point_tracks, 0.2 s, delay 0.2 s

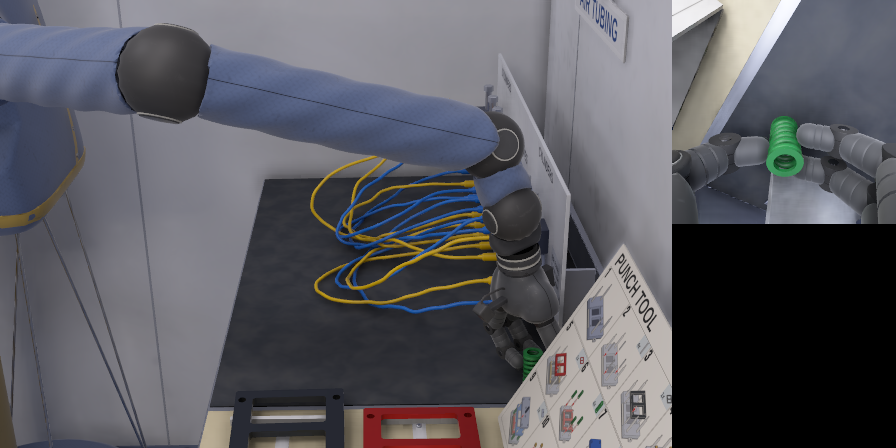R 289 208 1490, 21 85 48, -50 -33 80, 18, tips 0 -23 158, 15 20 160, -15 16 160. Base. Camera 821, -3 -92 -40
0: (524.2, 298.8, 1.432)
1: (542.9, 372.1, 1.474)
2: (525.6, 360.4, 1.505)
3: (0.000, -0.023, 0.158)
4: (0.015, 0.020, 0.160)
5: (-0.015, 0.016, 0.160)
base: (0.000, 0.000, 0.000)

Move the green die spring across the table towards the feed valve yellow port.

0: (522.8, 283.6, 1.422)
1: (538.0, 355.4, 1.471)
2: (527.9, 348.6, 1.489)
3: (0.000, -0.019, 0.157)
4: (0.015, 0.014, 0.157)
5: (-0.015, 0.014, 0.159)
